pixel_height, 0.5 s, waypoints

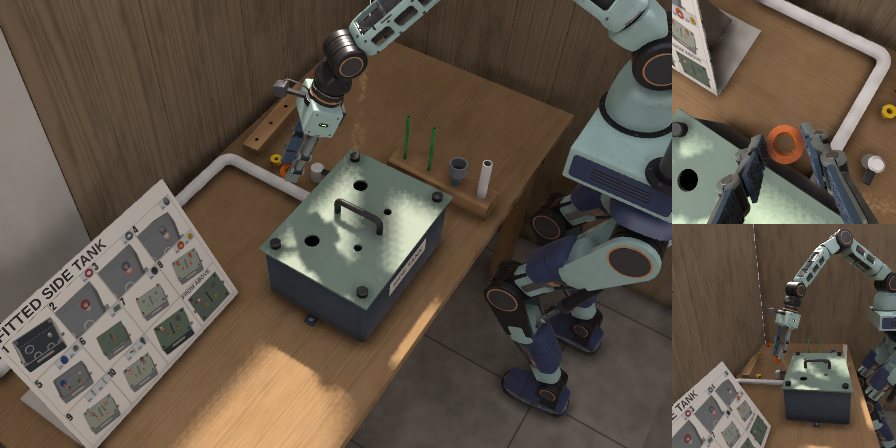R -98 1113 1059, -39 92 -7, -20 0 98, 40. Base. Camera 1324, -1 78 63, 100 1 0

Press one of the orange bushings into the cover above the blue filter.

R311209235500500500490 B500500500
